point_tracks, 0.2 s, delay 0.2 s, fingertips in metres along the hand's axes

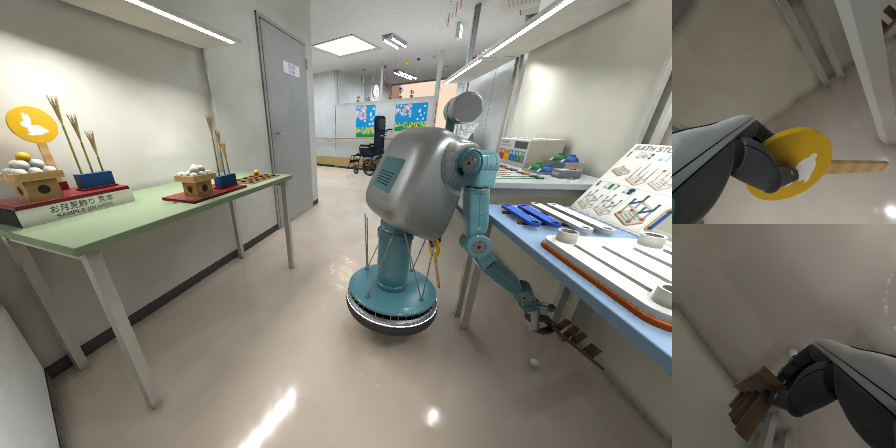R 893 426 1008, 94 30 13, -33 90 28, 7, tips 16 37 124, 21 60 125, 4 60 125. L 613 135 1520, 6 94 33, -100 9 -5, 3, tips 15 -37 124, 21 -55 125, 4 -55 125. Base. Camera 1036, -1 -93 -37
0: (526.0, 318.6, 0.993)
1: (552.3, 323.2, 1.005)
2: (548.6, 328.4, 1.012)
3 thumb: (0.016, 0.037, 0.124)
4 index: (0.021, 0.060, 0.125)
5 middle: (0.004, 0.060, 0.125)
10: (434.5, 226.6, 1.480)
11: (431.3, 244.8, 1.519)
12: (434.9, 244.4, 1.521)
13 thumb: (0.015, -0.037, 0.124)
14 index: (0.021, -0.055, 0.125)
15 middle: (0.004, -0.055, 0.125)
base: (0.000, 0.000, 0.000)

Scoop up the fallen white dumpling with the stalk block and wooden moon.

0: (525.7, 318.4, 0.994)
1: (551.7, 323.5, 1.006)
2: (549.0, 327.3, 1.012)
3 thumb: (0.018, 0.068, 0.108)
4 index: (0.020, 0.046, 0.120)
5 middle: (0.004, 0.048, 0.120)
10: (434.5, 226.6, 1.480)
11: (431.5, 244.7, 1.519)
12: (434.6, 244.4, 1.520)
13 thumb: (0.018, -0.059, 0.115)
14 index: (0.020, -0.039, 0.119)
15 middle: (0.005, -0.048, 0.122)
